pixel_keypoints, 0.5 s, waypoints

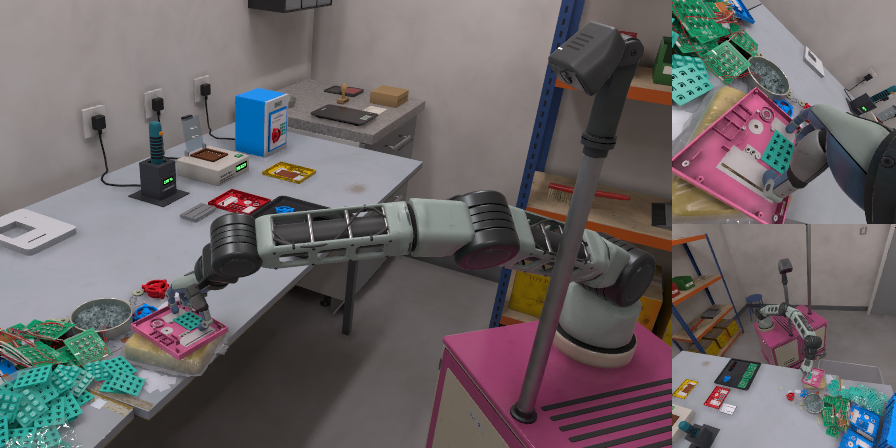R -264 171 1085, -8 89 44, -79 -33 52, 39, tips 13 5 97, 13 77 99, 5 36 56, -8 34 51, -19 34 45. Camera 688, 7 -90 -44

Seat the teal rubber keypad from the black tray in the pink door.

R349518481367622476338596487t499485506i500512504m500500505r500500505l501499504
